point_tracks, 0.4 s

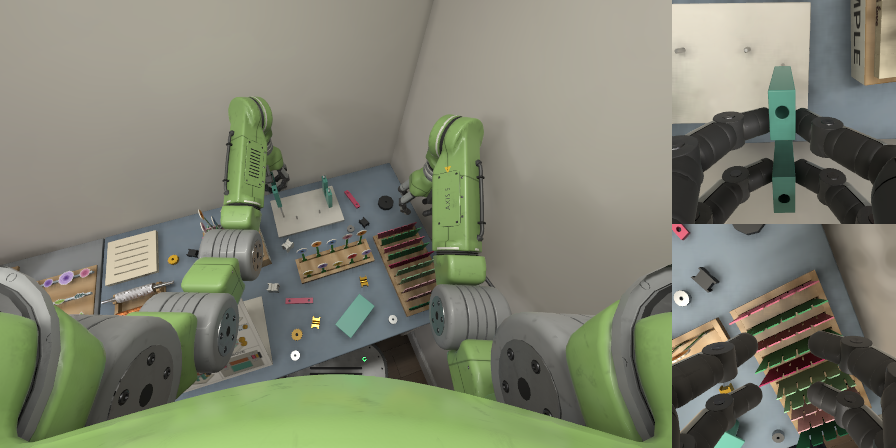R 214 -48 731, -1 42 91, 99 10 -3, 30, tips 18 -23 146, 18 23 146, -18 23 146, -18 -23 146. L -189 -120 833, 0 46 89, -97 23 -12, 8, tips 19 11 146, 18 -13 146, -18 -11 146, -18 12 146. Base. Head 0 62. Camera 846, 0 -47 -88
0: (431.0, 179.1, 0.623)
1: (406.6, 203.7, 0.732)
2: (425.7, 205.6, 0.731)
3: (0.018, -0.023, 0.146)
4: (0.018, 0.023, 0.146)
5: (-0.018, 0.023, 0.146)
6: (-0.018, -0.023, 0.146)
10: (263.2, 155.9, 0.726)
11: (267.7, 183.9, 0.831)
12: (276.8, 182.0, 0.834)
13: (0.019, 0.011, 0.146)
14: (0.018, -0.013, 0.146)
15: (-0.018, -0.011, 0.146)
16: (-0.018, 0.012, 0.146)
base: (0.000, 0.000, 0.000)
head: (0.000, 1.081)

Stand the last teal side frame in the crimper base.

0: (431.0, 179.0, 0.623)
1: (406.5, 203.7, 0.732)
2: (425.7, 205.6, 0.731)
4: (0.018, 0.024, 0.146)
5: (-0.018, 0.024, 0.146)
6: (-0.018, -0.024, 0.146)
10: (266.2, 164.4, 0.757)
11: (271.3, 190.1, 0.863)
12: (277.7, 188.8, 0.865)
13: (0.018, -0.011, 0.135)
14: (0.018, 0.018, 0.128)
15: (-0.018, 0.019, 0.128)
16: (-0.018, -0.018, 0.129)
